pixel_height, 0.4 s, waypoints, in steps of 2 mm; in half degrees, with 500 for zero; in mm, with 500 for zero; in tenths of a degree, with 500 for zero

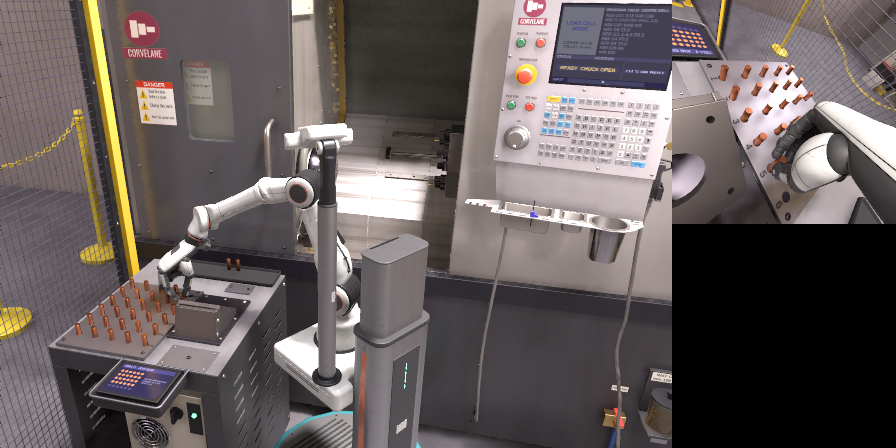R -536 960 1579, 8 100 2, -95 9 -30, 4, tips 21 55 176, 34 80 178, 9 81 177, -15 61 80, -31 59 72. Base. Camera 1863, 0 40 92, 100 -1 0

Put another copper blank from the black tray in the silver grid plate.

R182295447495500515496t502514495i498492497m500494497r500500500l501499500
